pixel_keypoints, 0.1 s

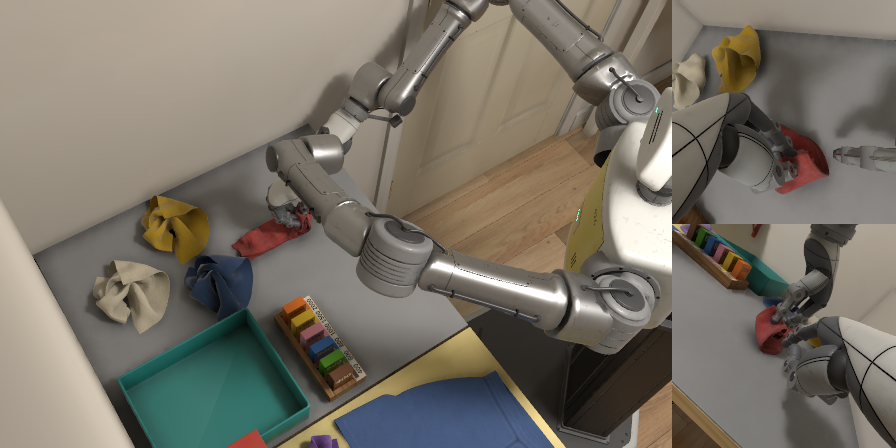R -27 -112 1799, -28 70 66, -61 40 -68, 0, tips 27 86 101, 32 119 131, 5 44 71, -10 41 63. L -81 -26 1713, 26 49 83, 96 -16 -21, 2, tips 17 -42 134, 24 -59 135, 7 -61 135, -11 -55 132. Base. Camera 1504, 6 -52 -85

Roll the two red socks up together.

R502363500t500500501i500500500m500500500r500500500 L442437500467479499460482499t501490497i499507498m500503499r500500500 B500500500
